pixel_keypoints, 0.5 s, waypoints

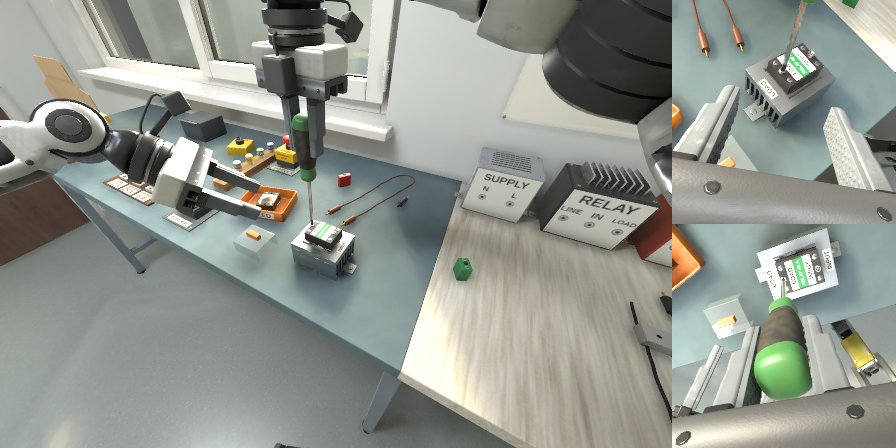R -44 -118 360, 0 74 67, 82 38 -42, 29. L -138 -43 397, 79 30 54, 24 65 -72, 64. Base. Head 6 42. Camera 398, 0 -74 -67

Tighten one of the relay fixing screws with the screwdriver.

R460239509472377515465394494 L331412501
